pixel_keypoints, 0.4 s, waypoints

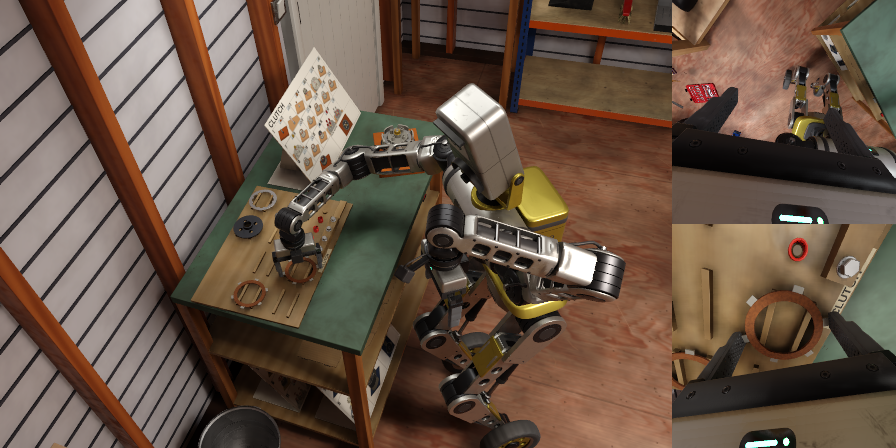R -105 128 1908, 11 65 75, 98 -21 4, 107. L 206 141 1268, 10 66 75, -26 -71 66, 110. Base. Camera 1527, -10 -66 -75

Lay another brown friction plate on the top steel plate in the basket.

R460501490447549490487534491 B500500500
